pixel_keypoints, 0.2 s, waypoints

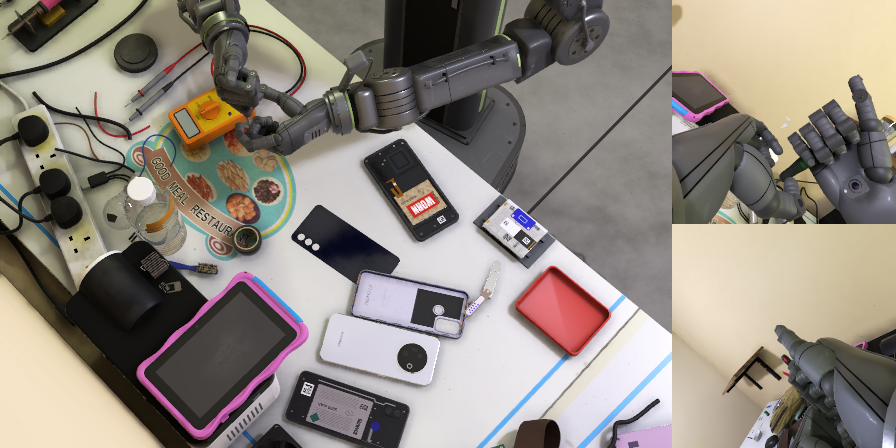R -76 -166 1222, 84 44 -31, -54 75 -39, 0, tips 57 79 67, 19 38 51, 4 36 49, -10 35 45, -24 38 53. L -126 -149 1292, -93 -34 17, 37 -86 35, 18, tips 14 -18 90, 14 -61 92, 5 -37 62, -8 -34 55, -18 -33 50. Base. Camera 1380, -3 -39 -92

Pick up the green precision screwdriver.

R363247500443294500434310500t498501500i501502498m500502497r500501499l500500499 L489374500412312501399351500t500500500i500500500m500500500r500500500l500500499 B500500500
